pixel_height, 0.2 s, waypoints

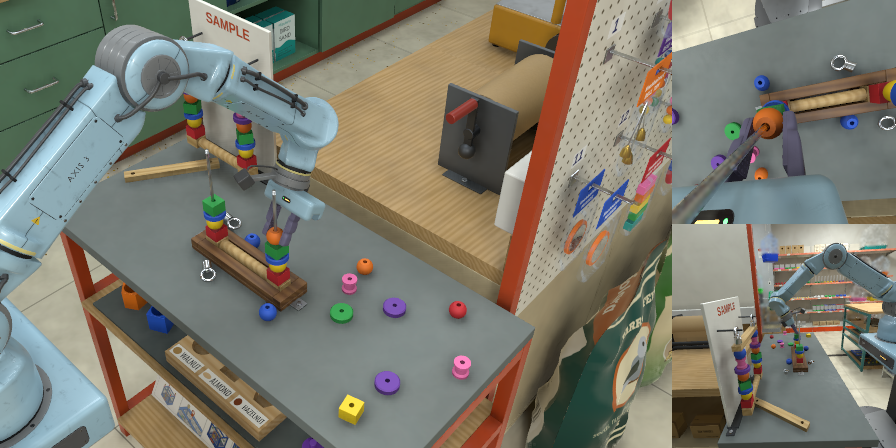R -100 824 949, -34 87 -37, -74 0 68, 30. Camera 963, 1 65 76, 100 -2 0

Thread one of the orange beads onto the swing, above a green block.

R270229138500500500514
